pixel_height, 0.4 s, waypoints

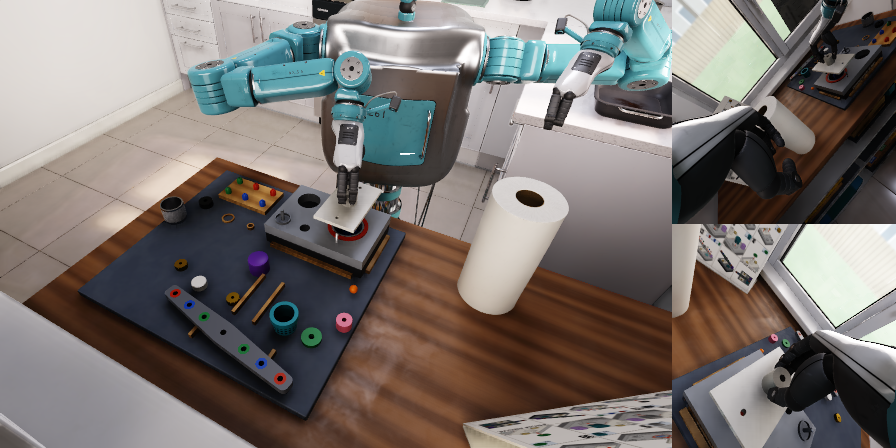R 39 486 613, 1 100 -1, -16 -1 -99, 24, tips 14 27 124, 23 67 125, 5 65 125. L 427 370 683, 0 100 0, 62 -1 79, 12, tips 17 -27 106, 18 -66 108, 7 -43 74. Base. Camera 650, 2 68 73, 100 -2 0

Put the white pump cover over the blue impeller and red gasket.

R348202135500500500485t503524492i498486496m500490496 L550125280500500500501t500500500i501500500m500500500 B500500500
